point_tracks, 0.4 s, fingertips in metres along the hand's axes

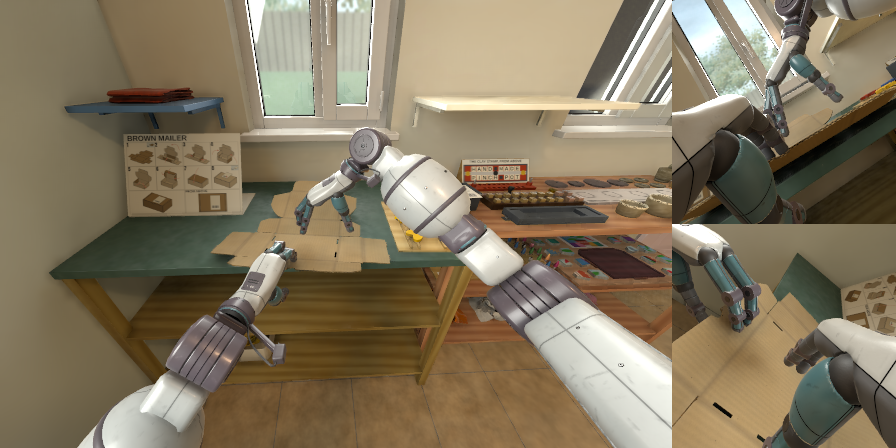R -28 9 673, 2 80 60, -100 1 3, 115, tips 21 -10 153, 30 126 155, 6 126 154. L -124 128 586, 15 20 97, -12 98 -18, 64, tips 21 -15 153, 30 -100 154, 6 -101 155. Base. Head -3 33. Camera 444, 0 -84 -54
0: (323.1, 189.4, 0.601)
1: (348.8, 226.0, 0.671)
2: (302.1, 226.2, 0.675)
3 thumb: (0.021, -0.010, 0.153)
4 index: (0.030, 0.126, 0.155)
5 middle: (0.006, 0.126, 0.154)
10: (264.8, 274.3, 0.470)
11: (282.9, 290.8, 0.578)
12: (288.4, 256.8, 0.594)
13 thumb: (0.021, -0.015, 0.153)
14 index: (0.030, -0.100, 0.154)
15 middle: (0.006, -0.101, 0.155)
base: (0.000, 0.000, 0.000)
head: (-0.053, 0.568)

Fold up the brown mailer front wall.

0: (321.8, 211.6, 0.614)
1: (347.2, 244.0, 0.688)
2: (301.9, 243.8, 0.694)
10: (265.2, 280.3, 0.473)
11: (283.2, 294.2, 0.583)
12: (288.5, 260.3, 0.596)
15 middle: (0.006, -0.101, 0.154)
head: (-0.052, 0.570)
